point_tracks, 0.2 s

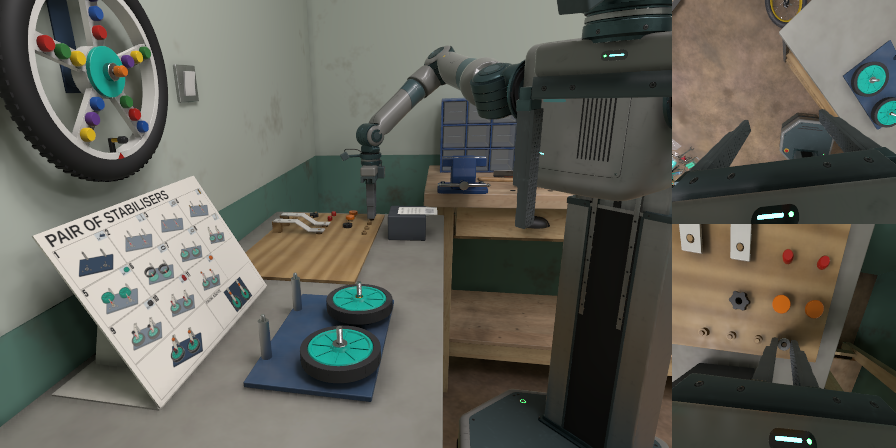R 119 -34 1488, 4 95 29, 23 -30 93, 23. L 249 2 422, 4 96 29, -72 -17 68, 128. Base. Camera 442, -4 -95 -29
0: (370.0, 177.2, 1.453)
1: (369.8, 214.5, 1.468)
2: (371.8, 210.9, 1.508)
10: (615.9, 93.5, 0.387)
11: (520.2, 213.3, 0.472)
12: (697.4, 241.3, 0.372)
base: (0.000, 0.000, 0.000)

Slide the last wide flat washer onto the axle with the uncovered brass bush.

0: (369.2, 164.2, 1.434)
1: (369.1, 201.9, 1.452)
2: (370.9, 199.0, 1.487)
10: (616.1, 93.5, 0.387)
11: (520.3, 213.3, 0.472)
12: (697.6, 241.3, 0.372)
